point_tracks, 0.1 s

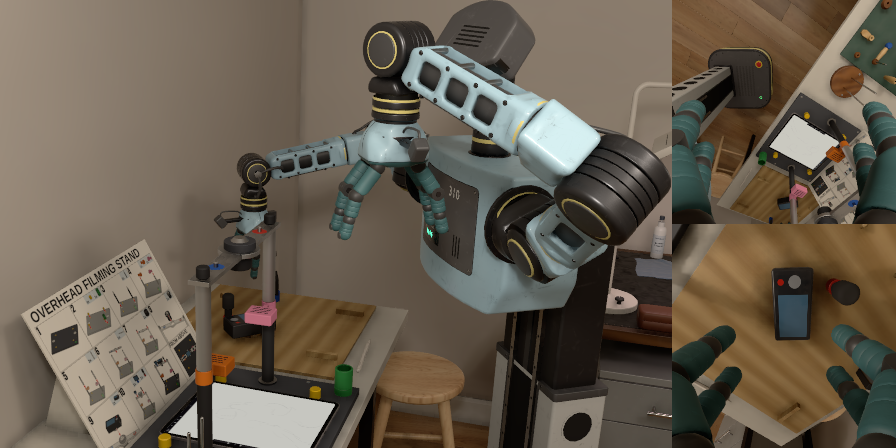R -186 93 1853, -3 96 29, -49 -27 83, 70, tips 19 -43 131, 19 43 131, -19 43 131, -19 -43 131. L 69 -2 1062, -3 95 30, -96 5 -29, 112, tips 19 66 131, 19 -66 131, -19 -66 131, -19 66 131. Base. Camera 820, 4 -96 -29
0: (252.8, 213.4, 1.817)
1: (260.9, 270.8, 1.815)
2: (244.6, 258.3, 1.890)
3: (0.019, -0.043, 0.131)
4: (0.019, 0.043, 0.131)
5: (-0.019, 0.043, 0.131)
6: (-0.019, -0.043, 0.131)
10: (393.6, 129.7, 1.026)
11: (339.9, 224.2, 1.043)
12: (435.4, 218.6, 1.080)
13: (0.019, 0.066, 0.131)
14: (0.019, -0.066, 0.131)
15: (-0.019, -0.066, 0.131)
16: (-0.019, 0.066, 0.131)
base: (0.000, 0.000, 0.000)

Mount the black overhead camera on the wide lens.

0: (257.5, 239.4, 1.855)
1: (265.6, 295.5, 1.854)
2: (249.2, 282.3, 1.928)
4: (0.019, 0.044, 0.131)
6: (-0.019, -0.044, 0.131)
10: (393.4, 129.9, 1.026)
11: (339.7, 224.4, 1.042)
12: (435.2, 218.9, 1.080)
